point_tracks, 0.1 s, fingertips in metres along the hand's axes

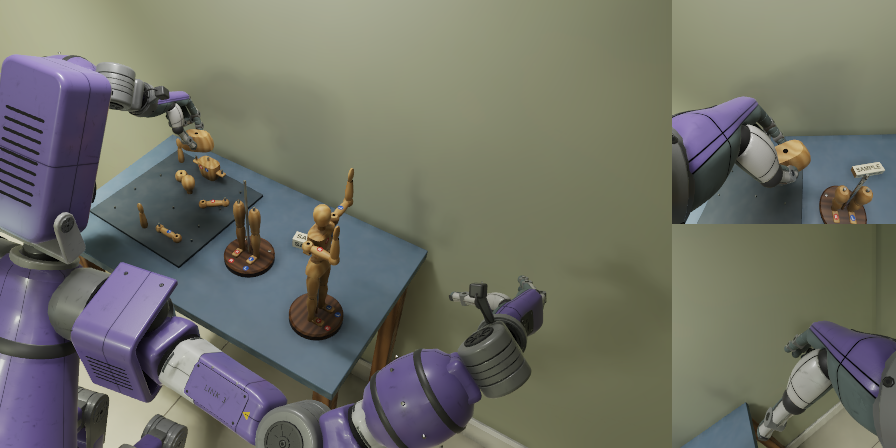R 244 105 948, -25 -17 95, 96 -15 23, 96, tips 15 -12 123, 21 106 124, 4 106 125, -13 107 122. L -292 -182 1256, 36 70 61, -18 70 -70, 17, tips 15 -24 124, 16 -68 126, 7 -45 62, -11 -43 56. Base. Camera 1094, 6 -70 -71
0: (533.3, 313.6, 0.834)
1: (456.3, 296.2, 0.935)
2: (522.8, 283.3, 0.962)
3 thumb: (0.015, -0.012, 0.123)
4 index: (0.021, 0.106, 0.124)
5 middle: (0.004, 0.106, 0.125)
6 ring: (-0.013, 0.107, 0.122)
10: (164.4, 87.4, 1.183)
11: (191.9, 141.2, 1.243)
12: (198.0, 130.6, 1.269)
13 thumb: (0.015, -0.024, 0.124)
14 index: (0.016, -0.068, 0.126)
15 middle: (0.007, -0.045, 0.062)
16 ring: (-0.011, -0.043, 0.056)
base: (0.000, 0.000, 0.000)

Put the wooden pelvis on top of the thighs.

0: (533.3, 313.7, 0.834)
1: (456.3, 296.2, 0.935)
2: (522.8, 283.3, 0.962)
10: (181.8, 93.5, 1.179)
11: (207.3, 147.2, 1.239)
12: (212.4, 141.1, 1.254)
13 thumb: (0.016, -0.039, 0.121)
14 index: (0.017, -0.054, 0.122)
15 middle: (0.007, -0.045, 0.063)
